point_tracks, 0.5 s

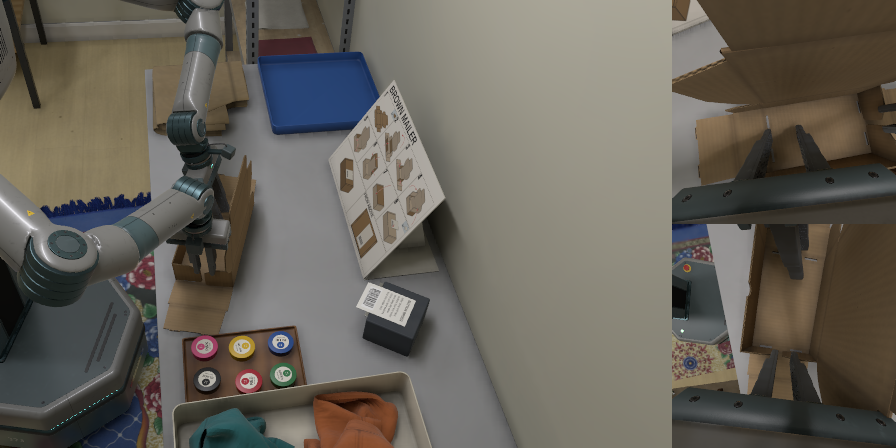R -295 98 1557, -5 58 81, 99 11 -2, 23. L -279 -22 1692, 20 73 65, -12 68 -72, 44. Base. Camera 2092, 9 -67 -74
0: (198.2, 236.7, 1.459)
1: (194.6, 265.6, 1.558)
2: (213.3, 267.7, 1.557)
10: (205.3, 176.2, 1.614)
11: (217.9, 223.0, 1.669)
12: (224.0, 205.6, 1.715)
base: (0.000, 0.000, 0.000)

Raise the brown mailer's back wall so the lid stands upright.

0: (199.5, 240.2, 1.472)
1: (192.5, 268.6, 1.569)
2: (214.9, 271.3, 1.569)
10: (183.5, 136.9, 1.648)
11: (188.6, 184.0, 1.699)
12: (191.0, 180.4, 1.716)
